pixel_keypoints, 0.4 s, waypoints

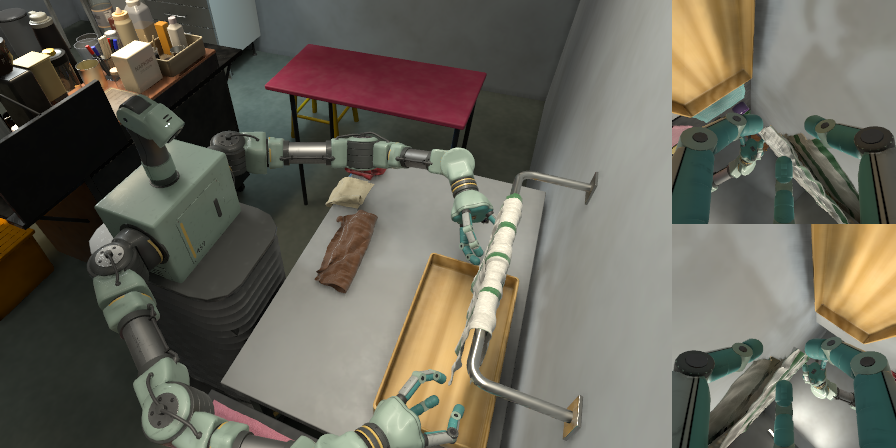R 184 301 755, 80 -22 56, -59 -44 68, 46, tips 0 -31 147, 27 16 147, -27 16 147. L 328 65 965, 14 89 -43, 97 -20 -10, 46, tips 0 31 146, 27 -15 147, -27 -15 147. Base. Camera 1769, -4 -68 -73

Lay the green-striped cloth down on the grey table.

R563766539624739539598705533i500500500m500500500 L628491472658560471627568471t500500500i500500500m500500500 B500500500
